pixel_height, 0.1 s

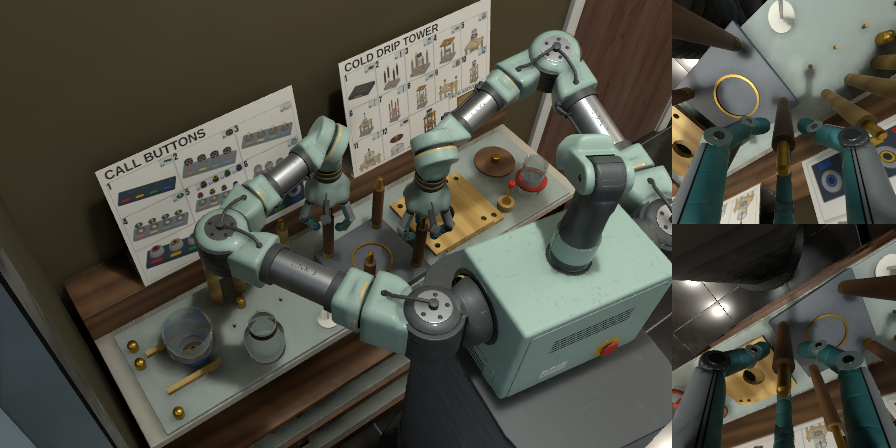R 179 1176 900, 0 100 0, -90 0 44, 36, tips 0 -27 147, 23 13 147, -22 13 146. L -18 1180 926, 0 100 0, -88 0 -48, 37, tips 0 26 146, 23 -13 146, -23 -13 146. Base. Camera 1345, 0 79 61, 100 0 0

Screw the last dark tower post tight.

R421228169500500500501t500500499i500499500m500500500 L327219165500499500500t500500500i500500500m500500500 B500500500
